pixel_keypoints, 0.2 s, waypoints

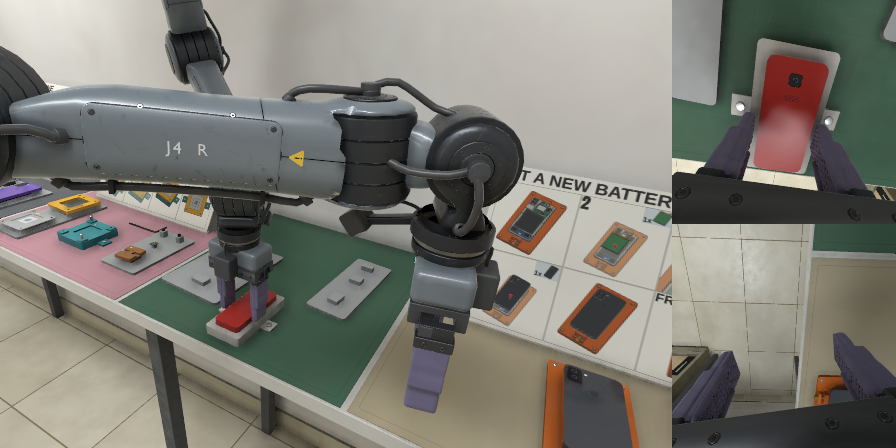R 90 134 409, -6 90 42, 26 -39 88, 94. L -161 140 702, -5 90 42, 88 24 -40, 57. Base. Camera 470, 6 -90 -43

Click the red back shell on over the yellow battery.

L402521494430627488384600501 B500500500
